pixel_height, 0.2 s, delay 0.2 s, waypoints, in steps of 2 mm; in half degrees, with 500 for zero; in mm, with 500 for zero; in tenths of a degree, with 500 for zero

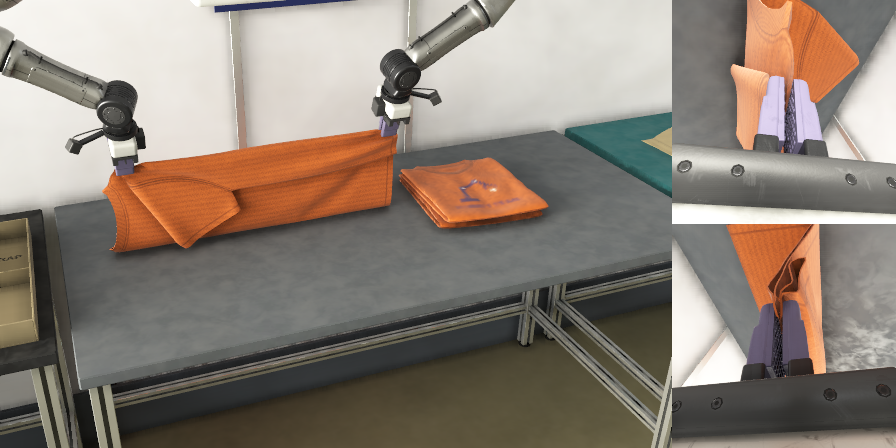R 120 695 1831, -12 94 32, 33 34 -88, 4. L -466 695 1613, -12 94 32, -33 -34 88, 5. Base. Camera 1718, 0 46 89, 100 1 0

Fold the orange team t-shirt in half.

R392141501496500499496 L126181501495500498495 B500500500
